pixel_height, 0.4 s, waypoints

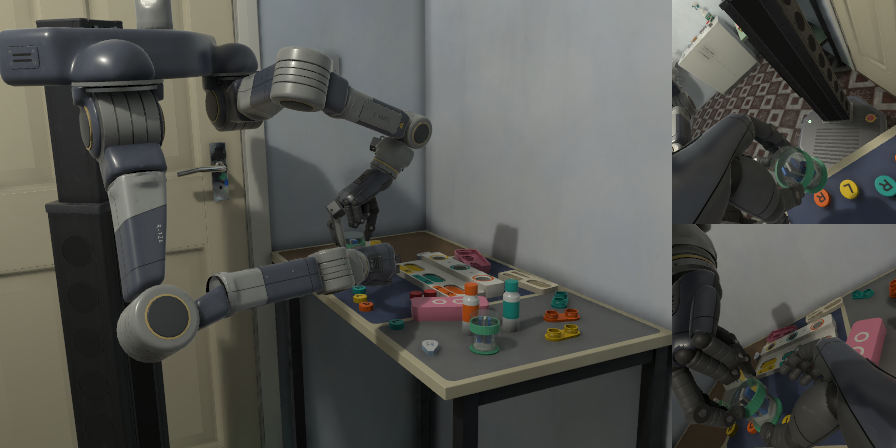R 39 376 1310, -24 27 93, 97 0 25, 60, tips 15 10 124, 21 84 126, 4 84 125, -12 85 122, -27 87 110. L 28 347 1356, 0 100 -1, 93 0 36, 42, tips 18 -25 123, 23 -83 128, 6 -80 125, -10 -43 56, -22 -42 50. Base. Camera 495, -1 23 97, 100 4 0

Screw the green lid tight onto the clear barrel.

R359256113500500500501t500500500i500500500r500500500 L355235149500415500485t501465486i498510499m500528489r500501500l500500500 B500500500
